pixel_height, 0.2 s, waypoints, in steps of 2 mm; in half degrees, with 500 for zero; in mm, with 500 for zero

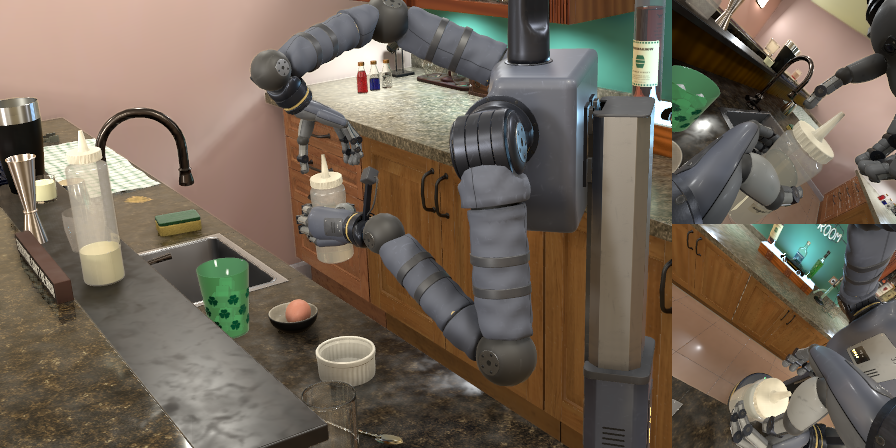R -52 483 1732, 0 100 0, 88 0 48, 80, tips 15 0 124, 21 95 125, 4 95 125, -12 96 122, -28 97 106. L -56 578 1734, 2 14 99, 100 0 -2, 53, tips 16 -10 124, 20 -77 125, 3 -79 125, -12 -83 121, -27 -88 109. Camera 1748, -2 33 94, 100 7 0

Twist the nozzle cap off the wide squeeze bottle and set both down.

R327175619500500500483t500509500i500491500m500492500r500491500l501492503 L327208585495500501485t503465493i500519496m501511497r500505500l500500501
